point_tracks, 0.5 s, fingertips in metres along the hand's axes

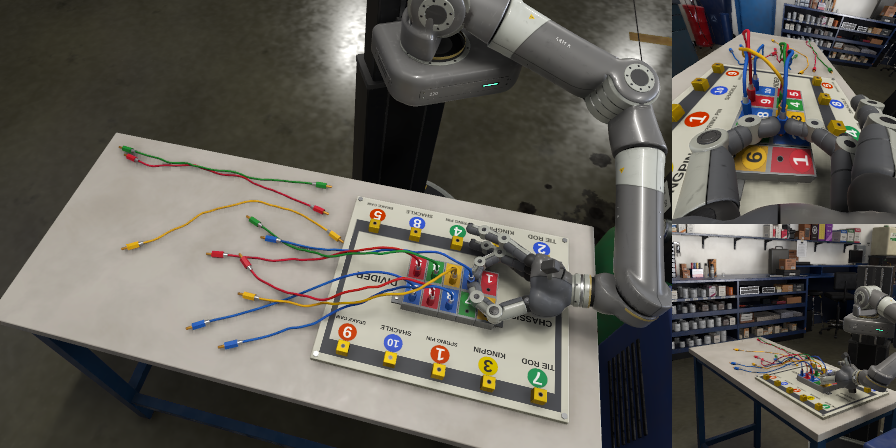R 259 107 966, -92 -6 38, 25 -84 47, 4, tips 0 -17 159, 30 95 176, 0 11 161, -30 95 176. Base. Camera 919, 0 -56 -83
0: (537.7, 285.5, 0.920)
1: (469.6, 284.3, 0.961)
2: (471.2, 273.1, 0.972)
3 thumb: (0.000, -0.017, 0.159)
4 index: (0.030, 0.095, 0.176)
5 middle: (0.000, 0.011, 0.161)
6 ring: (-0.030, 0.095, 0.176)
base: (0.000, 0.000, 0.000)

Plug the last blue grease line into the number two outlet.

0: (538.9, 286.6, 0.925)
1: (471.3, 284.8, 0.968)
2: (472.5, 275.5, 0.977)
3 thumb: (0.000, -0.001, 0.149)
5 middle: (0.000, -0.015, 0.143)
